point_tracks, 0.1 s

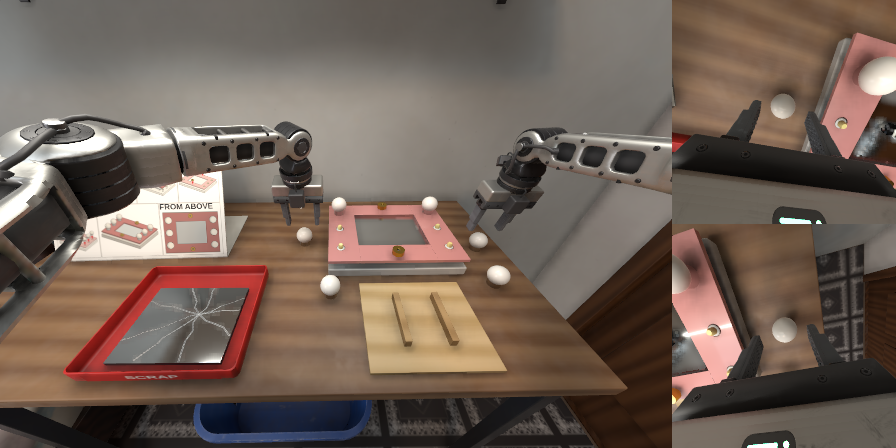R 375 3 562, -1 71 70, 100 0 2, 62. L -86 -11 579, 0 71 70, 100 -1 2, 62. Base. Head 6 36. Camera 1176, 0 -81 -58
0: (511.8, 184.4, 0.477)
1: (468.5, 224.3, 0.561)
2: (501.0, 224.1, 0.562)
10: (296.4, 179.4, 0.495)
11: (317.8, 218.6, 0.580)
12: (285.9, 218.9, 0.579)
base: (0.000, 0.000, 0.000)
head: (0.100, 0.620)

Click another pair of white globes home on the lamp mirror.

0: (510.5, 186.0, 0.480)
1: (467.6, 225.4, 0.564)
2: (499.9, 225.2, 0.565)
10: (296.6, 181.3, 0.498)
11: (317.8, 220.0, 0.583)
12: (286.1, 220.4, 0.582)
